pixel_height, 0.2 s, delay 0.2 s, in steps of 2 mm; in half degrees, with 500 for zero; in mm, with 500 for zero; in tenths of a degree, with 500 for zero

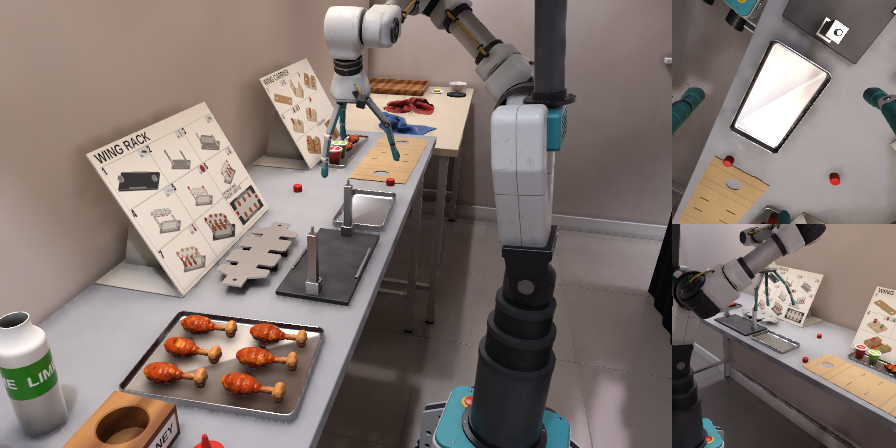R 43 383 1189, 8 96 25, -97 1 26, 175, tips 0 -96 200, 83 49 200, -83 48 200. Base. Camera 1399, 0 43 90, 100 0 0

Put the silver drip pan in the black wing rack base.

R355156501492500503500t500500500i500500500m500500500
